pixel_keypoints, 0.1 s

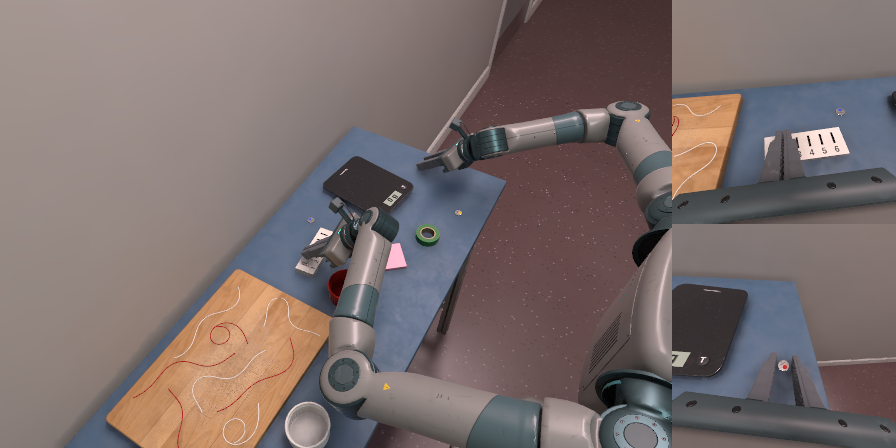R 268 -184 1511, -51 10 85, 68 -57 47, 26. L -70 71 1263, -62 25 75, 43 -69 59, 2. Base. Camera 1049, -2 -65 -76

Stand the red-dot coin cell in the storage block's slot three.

R615395501584413502591404499 L501527503475535506468551499 B500500500
